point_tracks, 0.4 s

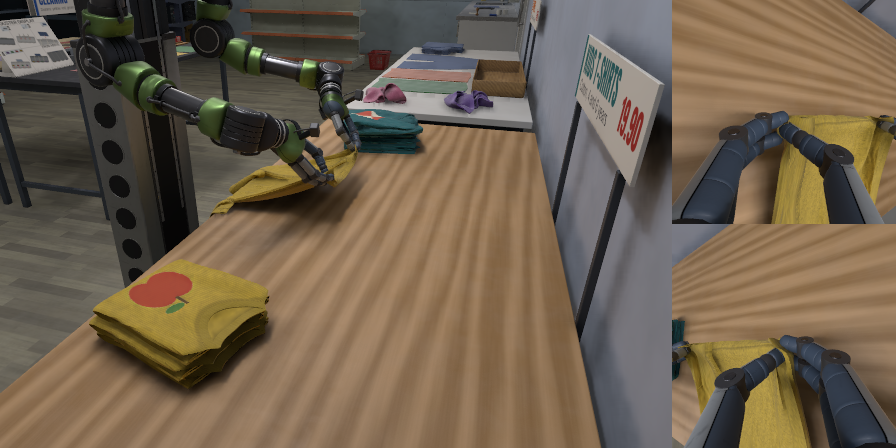R -24 -107 1108, 63 57 53, -16 76 -63, 0, tips 0 -3 144, 12 4 147, -12 6 148. L 41 -202 1298, 39 91 -15, -39 1 -92, 0, tips 0 3 143, 12 -4 147, -12 -8 143. Base. Camera 504, 0 -89 -45
0: (287.1, 139.4, 1.045)
1: (324.8, 171.6, 1.114)
2: (323.3, 177.9, 1.102)
3: (0.000, -0.003, 0.144)
4: (0.012, 0.004, 0.147)
5: (-0.012, 0.006, 0.148)
10: (333.1, 105.1, 1.316)
11: (349.5, 144.9, 1.289)
12: (352.3, 145.9, 1.307)
13: (0.000, 0.003, 0.143)
14: (0.012, -0.004, 0.147)
15: (-0.012, -0.008, 0.143)
base: (0.000, 0.000, 0.000)

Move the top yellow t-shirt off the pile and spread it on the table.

0: (286.2, 139.0, 1.045)
1: (324.1, 171.2, 1.114)
2: (322.5, 177.5, 1.102)
3: (0.000, 0.027, 0.122)
4: (0.012, -0.023, 0.130)
5: (-0.012, -0.026, 0.130)
10: (332.4, 104.8, 1.316)
11: (348.9, 144.5, 1.289)
12: (351.7, 145.5, 1.307)
13: (0.000, -0.025, 0.124)
14: (0.012, 0.025, 0.130)
15: (-0.012, 0.007, 0.135)
base: (0.034, 0.000, 0.001)
